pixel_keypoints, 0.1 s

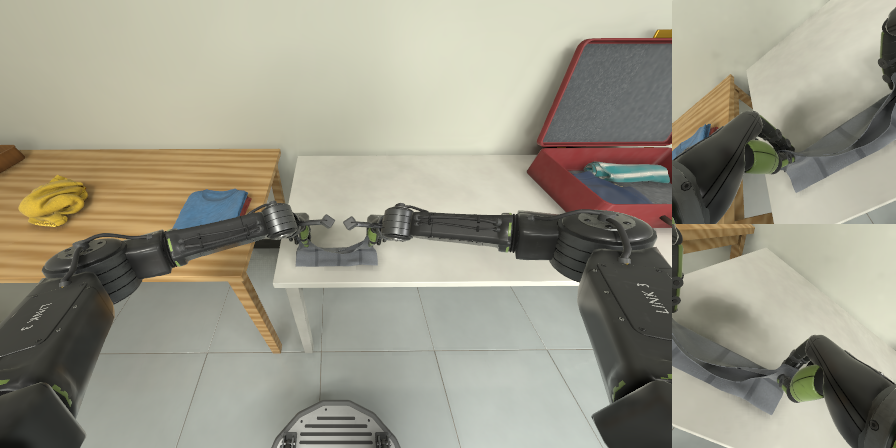R 103 58 722, -8 69 72, 0 -72 69, 0, tips 14 46 121, 18 57 125, 4 54 124, -13 51 121, -28 54 110. L -91 53 717, 7 69 72, -1 72 -69, 0, tips 17 -40 125, 23 -52 126, 8 -49 126, -13 -47 122, -28 -49 109. Base. Head 0 46. Camera 624, 0 -69 -72

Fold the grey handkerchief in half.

R540478525533528511531517521t506526485i502481492m501494497r500500500l500500500 L463475524469524516469517516t503460478i496524488m498511494r500500500l500500500 B500500500 E500500
